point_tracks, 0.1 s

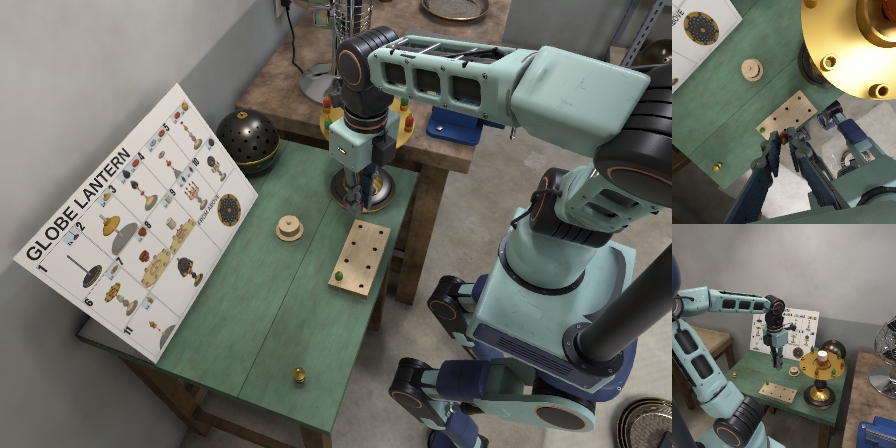R 42 -40 813, -1 62 79, 71 -55 44, 15. Camera 799, 0 -61 -79
0: (362.2, 149.9, 0.718)
1: (351.8, 205.4, 0.805)
2: (365.3, 195.0, 0.820)

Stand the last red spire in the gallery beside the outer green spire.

0: (359.4, 114.8, 0.716)
1: (350.3, 173.6, 0.804)
2: (362.4, 164.8, 0.818)
